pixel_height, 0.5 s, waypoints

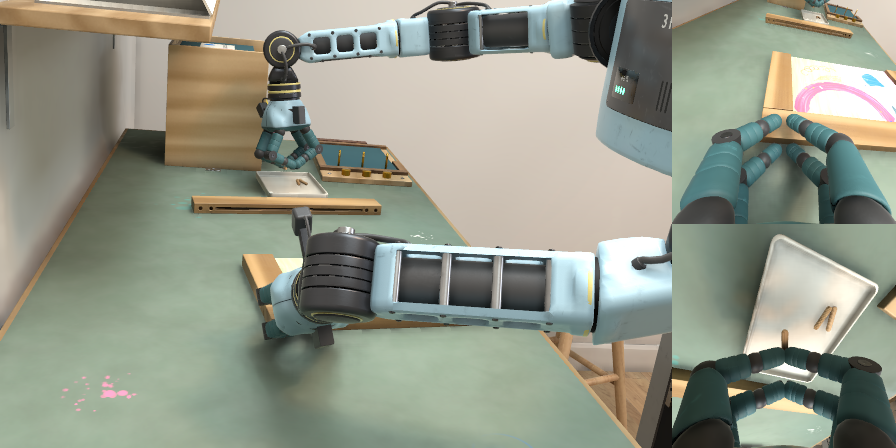R -49 357 1369, 15 98 -10, 80 -6 60, 0, tips 19 -6 109, 19 7 109, -19 6 108, -19 -5 108. L -7 367 795, -16 54 83, 95 -14 28, 4, tips 19 10 131, 19 -10 131, -19 -10 131, -19 10 131. Base. Camera 396, 3 31 95, 99 -10 0

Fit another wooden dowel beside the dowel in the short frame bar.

R278180051499387521500t500508493i500486488m500489490r500512490 L296312027500500500499t500500499i500500500m500496502r500500499 B500500500
